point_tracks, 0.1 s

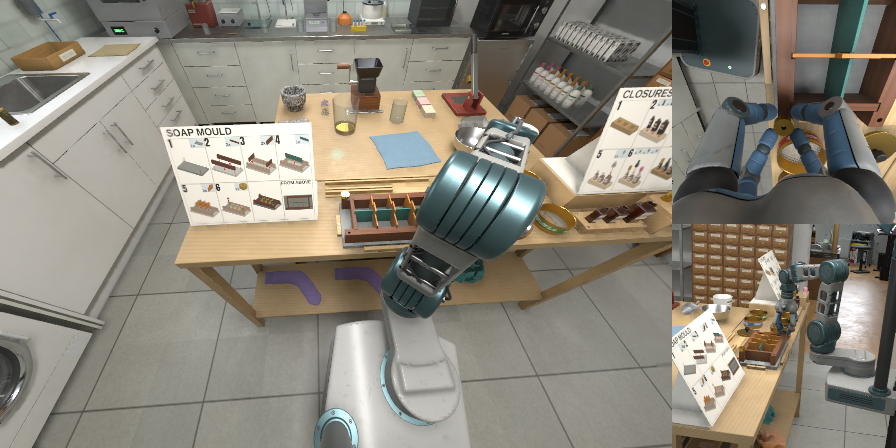R 324 -1 650, 0 60 80, 66 -60 45, 32, tips 0 -26 157, 26 0 157, 0 26 158, -26 0 158. Base. Camera 604, 0 -60 -80
0: (466.0, 193.5, 0.553)
1: (442.6, 228.1, 0.638)
2: (450.5, 217.3, 0.661)
3: (0.000, -0.026, 0.157)
4: (0.026, 0.000, 0.157)
5: (0.000, 0.026, 0.158)
6: (-0.026, 0.000, 0.158)
base: (0.000, 0.000, 0.000)

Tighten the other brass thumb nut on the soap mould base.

0: (466.3, 193.4, 0.553)
1: (447.3, 229.7, 0.634)
2: (446.3, 215.7, 0.664)
3: (0.000, -0.025, 0.157)
5: (0.000, 0.025, 0.158)
6: (-0.025, 0.000, 0.158)
